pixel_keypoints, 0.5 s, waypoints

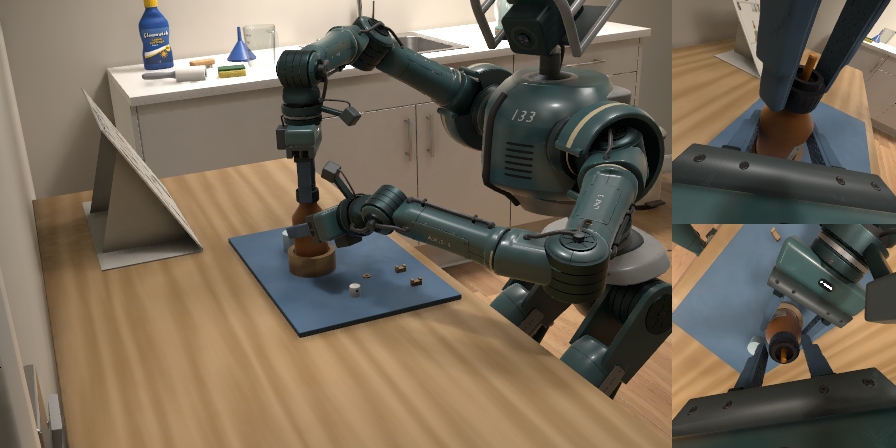R -49 -58 1416, 5 93 35, -9 36 -93, 47. L -48 4 1442, -60 12 79, 74 -30 60, 59. Base. Camera 613, -6 -93 -36

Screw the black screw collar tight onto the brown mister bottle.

R466347500455444491486452510 L514488500487493498457511502 B500500500
